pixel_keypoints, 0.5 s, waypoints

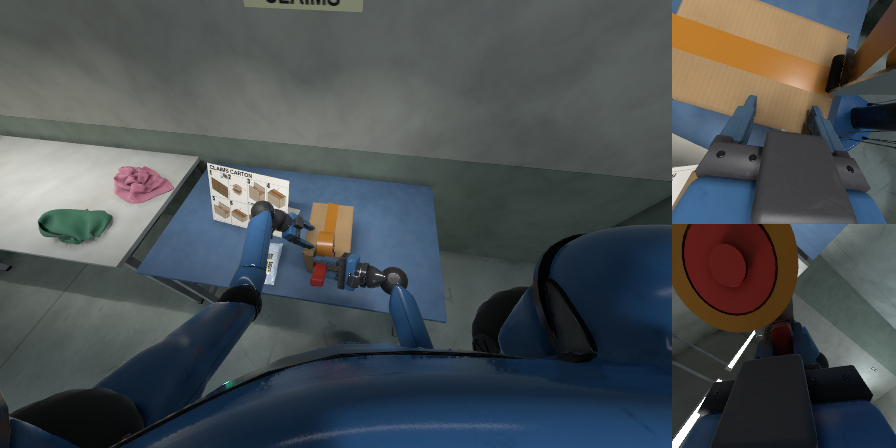R -55 123 673, -94 -14 30, -7 97 23, 26. L -102 52 893, 64 41 65, 3 83 -56, 74. Base. Head -12 56. Camera 980, 0 -56 -83

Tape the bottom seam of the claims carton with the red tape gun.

R517600501479580502479587497 L451501509473537506474503512 B500500500
